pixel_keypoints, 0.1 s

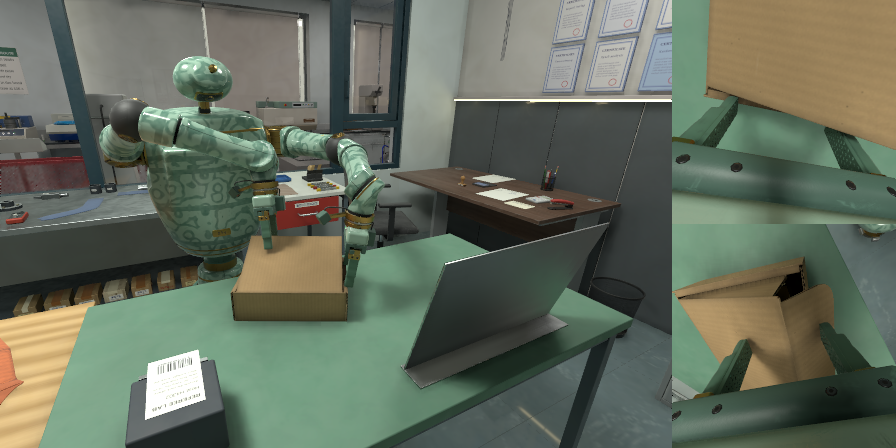R -168 43 877, 8 98 17, -1 -17 99, 78. L 30 114 824, -16 93 34, 0 -34 94, 100. Base. Camera 475, 1 -94 -34

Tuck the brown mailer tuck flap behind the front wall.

R427454471431533488438510494 L520503502511556498512588507
